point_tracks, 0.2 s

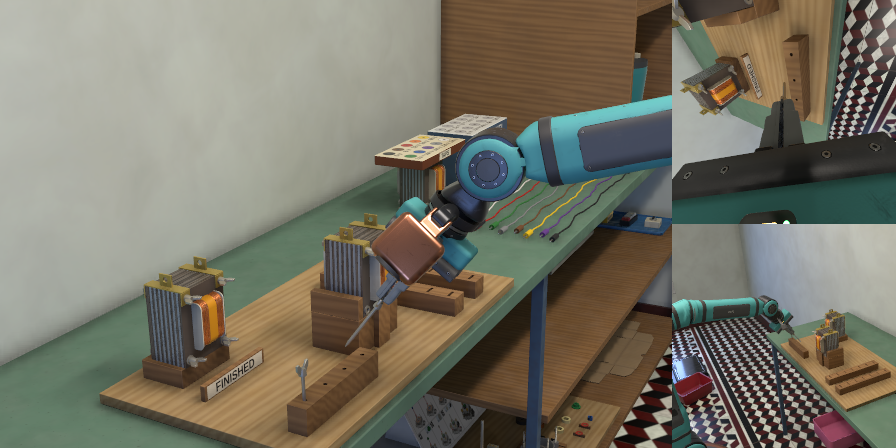R 71 91 1266, -57 75 35, 74 65 -17, 2. Base. Camera 653, -3 -95 -31
0: (442.2, 224.2, 1.223)
1: (381.7, 285.5, 1.268)
2: (394.2, 296.5, 1.264)
base: (0.000, 0.000, 0.000)

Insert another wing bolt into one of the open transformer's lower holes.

0: (498.3, 270.4, 1.245)
1: (417.2, 299.2, 1.293)
2: (424.4, 311.7, 1.295)
